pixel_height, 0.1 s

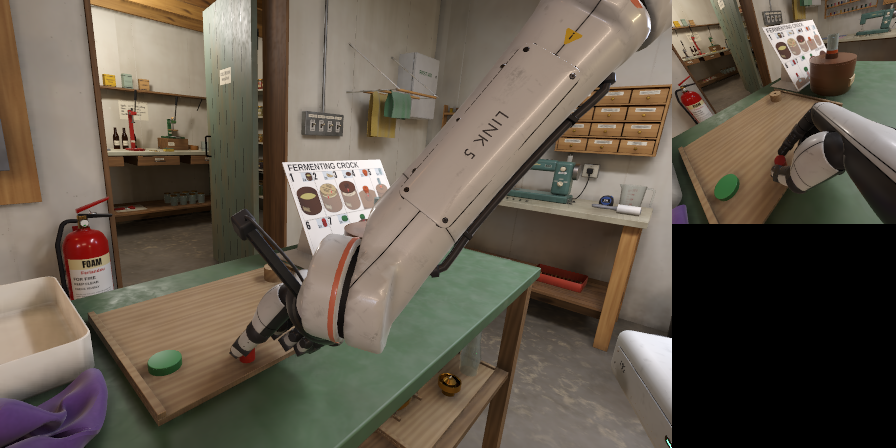R -112 296 459, -65 72 24, 35 0 94, 8, tips 21 43 177, 22 84 178, 9 62 105, -14 57 93, -30 55 85. Camera 341, 1 25 97, 100 -5 0

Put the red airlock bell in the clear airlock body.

R250336045500500500492t501509497i501493498m500499495r500500496l501501497
